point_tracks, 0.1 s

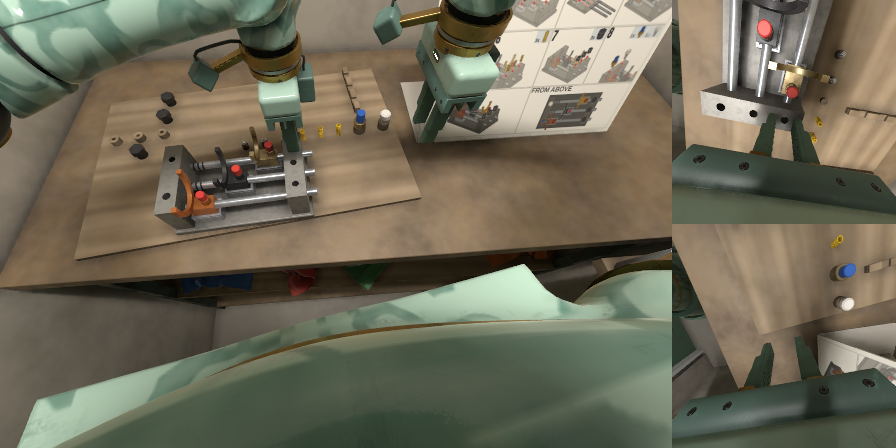R 138 -154 380, -1 40 91, -15 -91 40, 30. L -75 -146 413, 0 40 92, -15 -91 40, 22. Base. Camera 1252, 0 -41 -91
0: (460.8, 40.0, 0.270)
1: (428.7, 136.5, 0.370)
2: (419.3, 112.4, 0.390)
10: (274.9, 66.4, 0.303)
11: (289.9, 127.2, 0.422)
12: (291.8, 146.4, 0.405)
base: (0.000, 0.000, 0.000)

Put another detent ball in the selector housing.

0: (460.8, 40.1, 0.270)
1: (428.7, 136.5, 0.370)
2: (419.3, 112.4, 0.390)
10: (265.5, 47.7, 0.290)
11: (283.8, 116.0, 0.408)
12: (285.5, 135.3, 0.391)
